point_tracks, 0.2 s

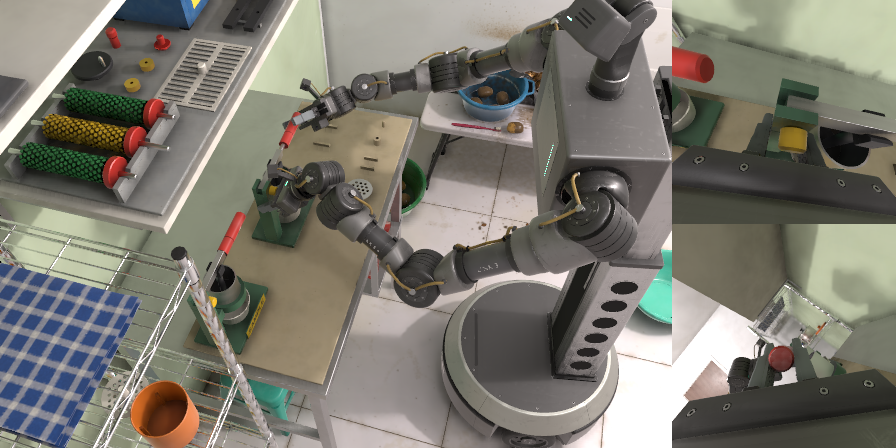R -113 -257 1637, -59 39 -71, -68 23 69, 24. L -168 -54 1555, -68 23 70, 30 -78 55, 32. Base. Camera 1371, -7 -59 -80
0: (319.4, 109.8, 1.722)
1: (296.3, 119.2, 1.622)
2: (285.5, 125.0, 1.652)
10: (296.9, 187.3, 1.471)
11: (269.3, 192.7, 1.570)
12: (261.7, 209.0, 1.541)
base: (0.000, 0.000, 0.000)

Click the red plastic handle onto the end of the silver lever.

0: (319.4, 109.7, 1.722)
1: (293.5, 120.7, 1.630)
2: (288.4, 123.4, 1.644)
10: (297.1, 187.4, 1.471)
11: (267.0, 197.4, 1.560)
12: (264.0, 203.7, 1.549)
